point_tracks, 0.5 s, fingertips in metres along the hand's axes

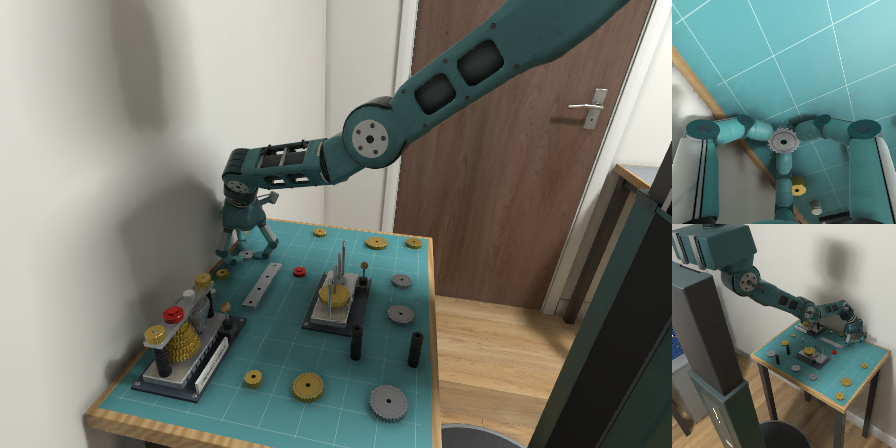R -199 78 836, -3 88 47, 40 44 -81, 28, tips 0 -23 135, 20 11 135, -19 11 135. Base. Camera 461, 3 -88 -47
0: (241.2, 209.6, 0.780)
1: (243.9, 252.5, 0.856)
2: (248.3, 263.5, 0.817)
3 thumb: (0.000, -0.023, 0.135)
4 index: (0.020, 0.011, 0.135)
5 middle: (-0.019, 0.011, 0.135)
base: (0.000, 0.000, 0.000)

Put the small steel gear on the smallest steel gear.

0: (250.9, 197.8, 0.751)
1: (253.7, 244.9, 0.820)
2: (256.8, 252.6, 0.793)
3 thumb: (0.000, -0.016, 0.132)
4 index: (0.009, 0.005, 0.129)
5 middle: (-0.008, 0.005, 0.129)
